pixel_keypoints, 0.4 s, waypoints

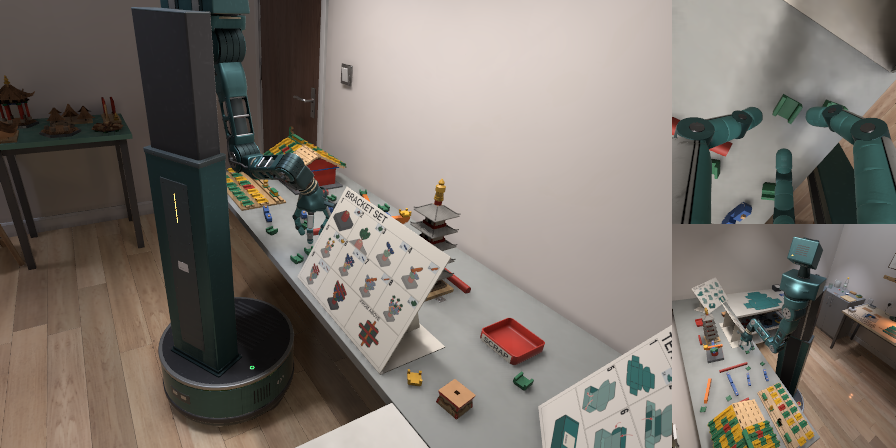R -77 32 1380, -5 89 46, -88 18 -43, 51, tips 0 -33 152, 29 17 152, -29 17 153. Base. Camera 729, 5 -89 -45

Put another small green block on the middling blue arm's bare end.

R475487517482533514464540517t500501500i500500500m501499500
